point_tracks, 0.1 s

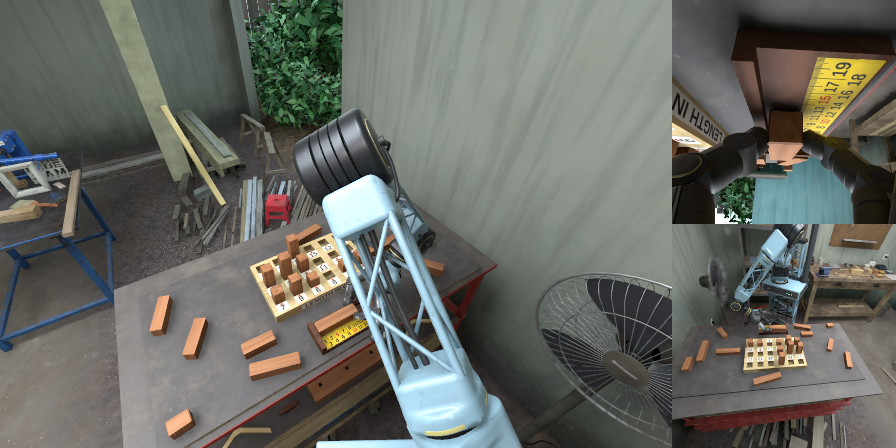R 53 244 881, -60 78 18, 52 56 -65, 25, tips 0 -24 175, 30 115 165, 0 24 177, -30 116 164. Base. Camera 822, 0 -76 -65
0: (378.7, 275.6, 0.859)
1: (348.9, 300.3, 0.896)
2: (357.4, 311.6, 0.867)
3: (0.000, -0.024, 0.175)
4: (0.030, 0.115, 0.165)
5: (0.000, 0.024, 0.177)
6: (-0.030, 0.116, 0.164)
base: (0.000, 0.000, 0.000)

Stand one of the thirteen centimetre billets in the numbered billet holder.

0: (377.1, 265.8, 0.841)
1: (347.9, 293.0, 0.872)
2: (354.2, 300.6, 0.855)
3: (0.000, 0.003, 0.163)
4: (0.030, 0.109, 0.169)
5: (0.000, -0.018, 0.155)
6: (-0.030, 0.108, 0.169)
